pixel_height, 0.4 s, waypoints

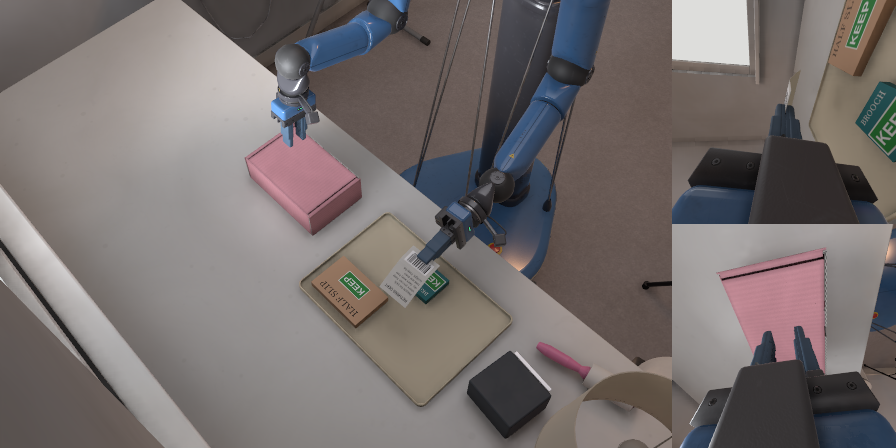R -200 1303 1102, -11 99 -9, 74 14 65, 28. L 87 1301 756, -72 15 -68, 17 99 5, 0. Base. Camera 1455, -6 84 55, 100 8 0

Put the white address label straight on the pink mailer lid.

R294136152 L374218154505507501499 B500500500
